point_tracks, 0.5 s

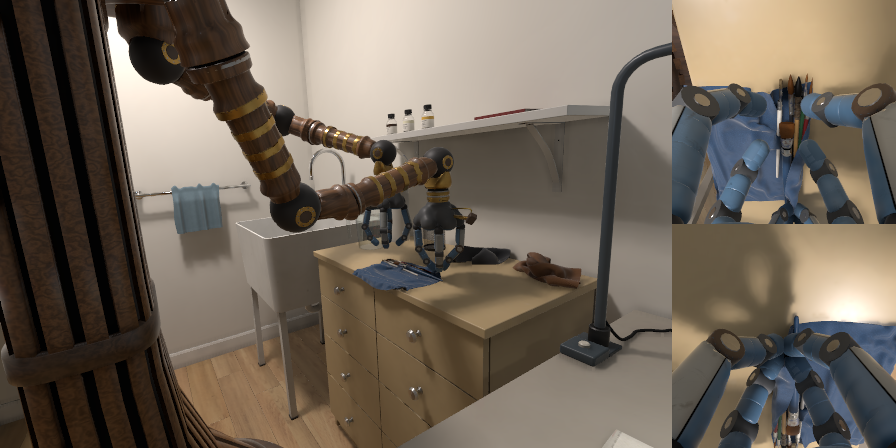R 289 114 949, 7 98 18, -96 2 27, 6, tips 0 -12 178, 11 -1 179, 1 14 179, -11 -1 180. L 169 54 1113, 7 98 17, 26 -19 95, 51, tips 0 36 179, 36 0 179, 0 -35 179, -36 0 179. Base. Camera 494, -7 -98 -18
0: (437.4, 221.6, 0.927)
1: (442.9, 263.6, 0.946)
2: (433.0, 263.4, 0.953)
3: (0.000, -0.012, 0.178)
4: (0.011, -0.001, 0.179)
5: (0.001, 0.014, 0.179)
6: (-0.011, -0.001, 0.180)
10: (384.7, 203.3, 1.092)
11: (387.5, 237.0, 1.147)
12: (385.0, 242.1, 1.079)
13: (0.000, 0.036, 0.179)
14: (0.036, 0.000, 0.179)
15: (0.000, -0.035, 0.179)
16: (-0.036, 0.000, 0.179)
base: (0.000, 0.000, 0.000)

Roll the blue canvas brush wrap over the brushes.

0: (437.5, 220.8, 0.927)
1: (441.8, 262.8, 0.946)
2: (434.3, 262.7, 0.952)
3: (0.000, -0.004, 0.179)
4: (0.003, 0.000, 0.181)
5: (0.000, 0.013, 0.179)
6: (-0.002, 0.000, 0.180)
10: (384.7, 203.4, 1.092)
11: (387.5, 237.1, 1.147)
12: (384.9, 242.2, 1.079)
15: (0.000, -0.036, 0.179)
